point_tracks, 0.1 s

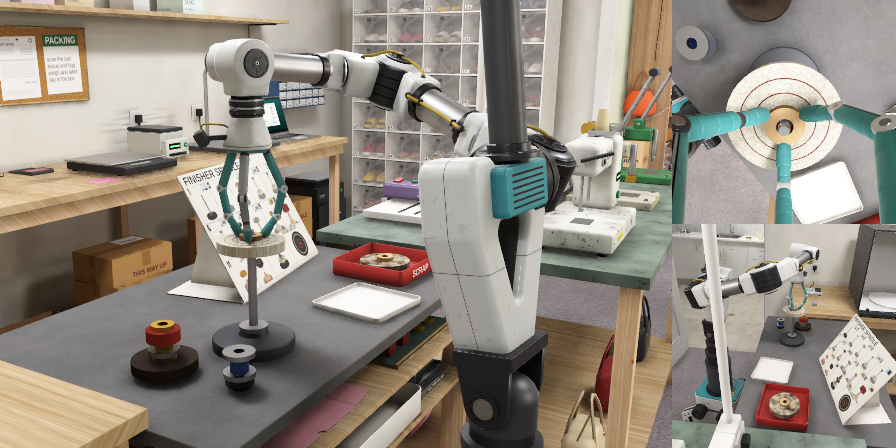R -149 16 1265, 0 97 23, 5 -23 97, 33, tips 0 -22 198, 20 12 199, -21 12 199. Base. Camera 519, 0 -97 -23
0: (247.5, 164.0, 1.238)
1: (246.9, 236.0, 1.239)
2: (252.1, 228.5, 1.291)
3: (0.000, -0.022, 0.198)
4: (0.020, 0.012, 0.199)
5: (-0.021, 0.012, 0.199)
base: (0.000, 0.000, 0.000)

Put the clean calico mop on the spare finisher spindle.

0: (248.3, 198.4, 1.252)
1: (248.4, 268.3, 1.261)
2: (252.0, 262.0, 1.298)
3: (0.000, -0.007, 0.194)
4: (0.001, 0.001, 0.192)
5: (0.000, -0.001, 0.191)
